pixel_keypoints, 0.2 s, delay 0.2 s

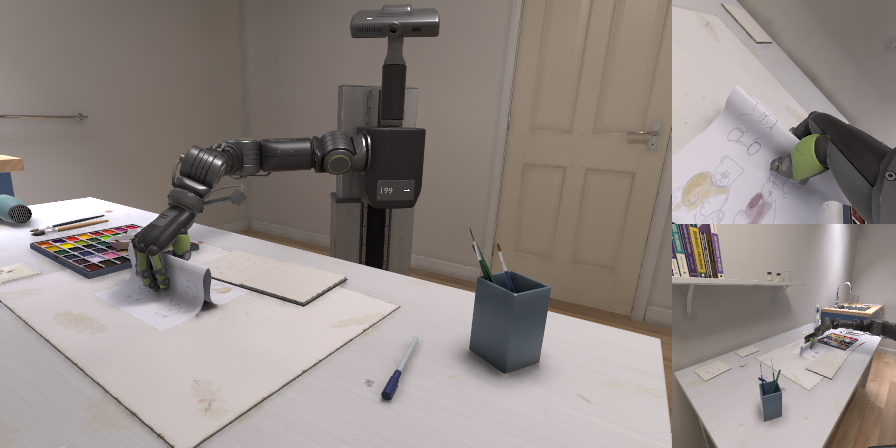R -293 99 730, -1 96 27, -57 22 -79, 12, tips 17 35 113, 25 60 112, 6 66 114, -11 59 111, -28 61 99. Camera 317, 2 -97 -25

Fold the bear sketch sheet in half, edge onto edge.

R324482499337578495325585504t500505499i500500500m500498500r500498500l500498500
